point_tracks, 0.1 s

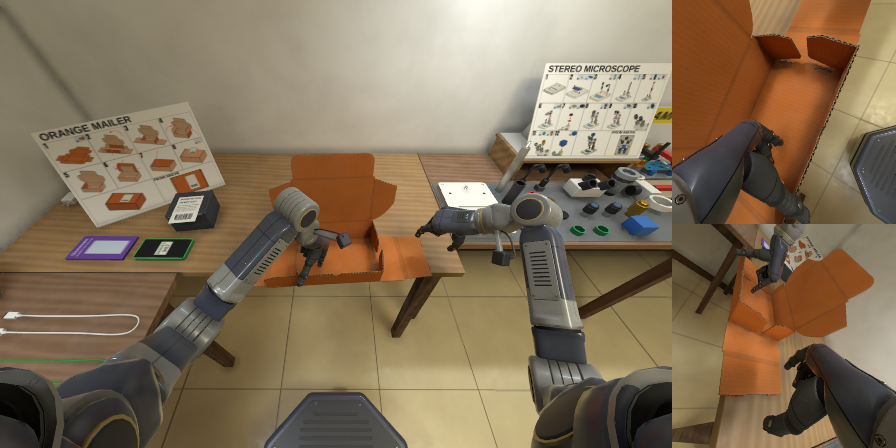R 269 46 658, -3 48 87, -90 -40 19, 52, tips 15 1 124, 15 92 126, 6 44 75, -10 41 66, -21 39 60. L -62 125 645, -22 88 42, -41 31 -86, 68, tips 15 14 122, 14 -93 127, 6 -44 68, -10 -42 61, -22 -40 55. Base. Head 0 48. Camera 1361, 0 -67 -74
0: (453.6, 217.9, 0.553)
1: (446.4, 245.5, 0.651)
2: (420.8, 234.6, 0.665)
3: (0.015, 0.001, 0.124)
4: (0.015, 0.092, 0.126)
5: (0.006, 0.044, 0.075)
6: (-0.010, 0.041, 0.066)
7: (-0.021, 0.039, 0.060)
10: (320.5, 230.6, 0.595)
11: (303.2, 277.7, 0.608)
12: (319.3, 262.1, 0.683)
13: (0.015, 0.014, 0.122)
14: (0.014, -0.093, 0.127)
15: (0.006, -0.044, 0.068)
16: (-0.010, -0.042, 0.061)
17: (-0.022, -0.040, 0.055)
base: (0.000, 0.000, 0.000)
head: (-0.001, 0.838)

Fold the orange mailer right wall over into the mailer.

0: (439.5, 209.4, 0.583)
1: (441.3, 238.5, 0.672)
2: (416.2, 228.7, 0.697)
5: (0.006, 0.044, 0.074)
6: (-0.010, 0.040, 0.066)
10: (320.6, 233.8, 0.603)
11: (304.5, 279.0, 0.619)
12: (317.7, 266.6, 0.682)
13: (0.015, 0.005, 0.125)
14: (0.015, -0.094, 0.127)
15: (0.006, -0.044, 0.069)
16: (-0.010, -0.041, 0.061)
17: (-0.021, -0.040, 0.055)
head: (0.001, 0.839)
